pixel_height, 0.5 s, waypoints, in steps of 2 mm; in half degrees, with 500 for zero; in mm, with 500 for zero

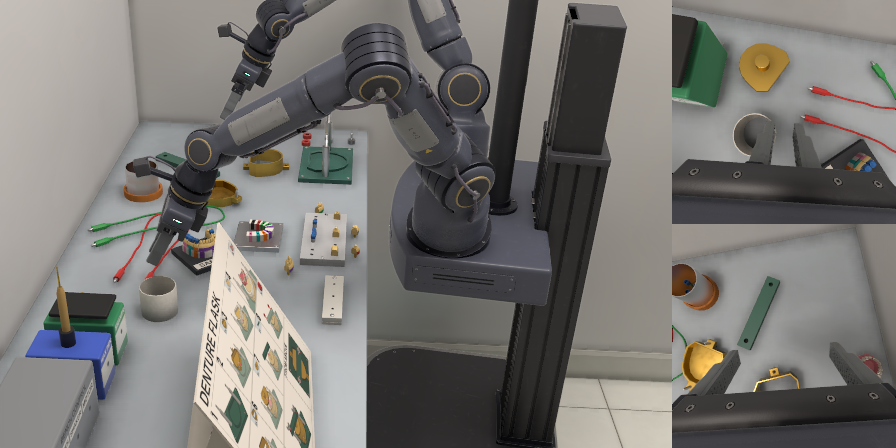R -210 738 1807, -44 90 5, 12 0 99, 109. L -283 785 1250, -46 89 -2, -4 0 100, 22. Camera 1640, 2 50 87, 100 -3 0

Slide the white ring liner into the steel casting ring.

R231104451 L158271421500496500500
